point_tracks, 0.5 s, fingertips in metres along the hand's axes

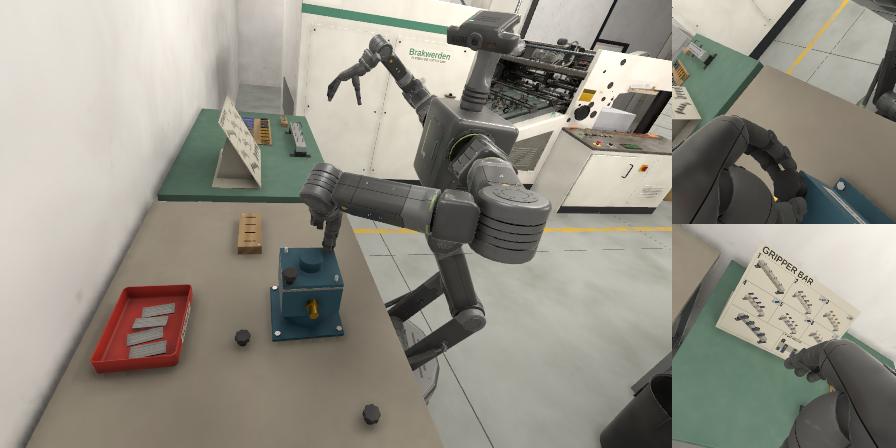R 35 -488 1267, -13 83 54, -99 -12 -5, 96, tips 15 -12 123, 21 106 124, 4 106 125, -13 107 122, -28 104 102. L -17 45 778, -13 83 54, -15 52 -84, 23, tips 17 -28 124, 23 -66 125, 5 -65 125, -10 -43 56, -22 -42 51. Base. Camera 641, 13 -83 -54
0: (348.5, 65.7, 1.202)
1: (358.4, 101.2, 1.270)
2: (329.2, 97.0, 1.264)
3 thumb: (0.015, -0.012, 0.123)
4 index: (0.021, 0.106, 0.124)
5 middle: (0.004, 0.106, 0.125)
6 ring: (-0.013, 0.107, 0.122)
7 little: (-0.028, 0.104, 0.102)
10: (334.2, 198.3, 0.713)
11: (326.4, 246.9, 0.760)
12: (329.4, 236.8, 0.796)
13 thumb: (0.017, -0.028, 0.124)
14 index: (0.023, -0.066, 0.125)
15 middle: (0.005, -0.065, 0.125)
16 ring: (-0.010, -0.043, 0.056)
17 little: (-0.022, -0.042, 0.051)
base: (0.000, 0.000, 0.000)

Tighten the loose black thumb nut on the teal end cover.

0: (348.2, 65.7, 1.204)
1: (358.1, 101.1, 1.272)
2: (329.0, 97.0, 1.265)
10: (334.3, 198.2, 0.715)
11: (322.9, 242.3, 0.775)
12: (332.8, 240.8, 0.785)
13 thumb: (0.016, -0.062, 0.110)
14 index: (0.021, -0.048, 0.119)
15 middle: (0.006, -0.052, 0.119)
16 ring: (-0.011, -0.043, 0.056)
